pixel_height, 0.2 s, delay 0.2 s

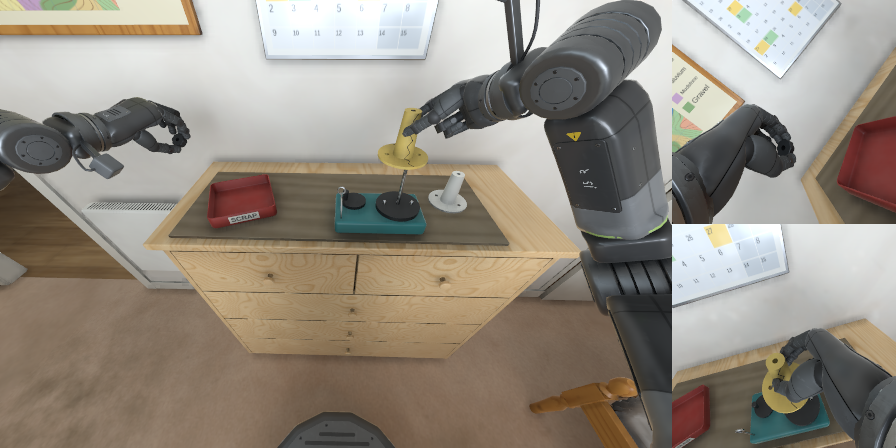R 141 156 420, -67 65 36, 48 0 88, 25, tips 14 28 124, 23 68 125, 6 69 125, -9 41 57, -21 41 52. L -349 211 489, 9 73 67, -45 64 -63, 21, tips 15 -28 124, 20 -63 125, 4 -65 125, -13 -59 122, -28 -61 109. Base. Camera 398, 0 69 72, 100 0 0

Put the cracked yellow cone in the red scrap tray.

R360119248500493500485t503519494i499489497m500491497r499501499l500500500 L178140186500500500485t501491498i500505499m500504498r500499500 B500500500
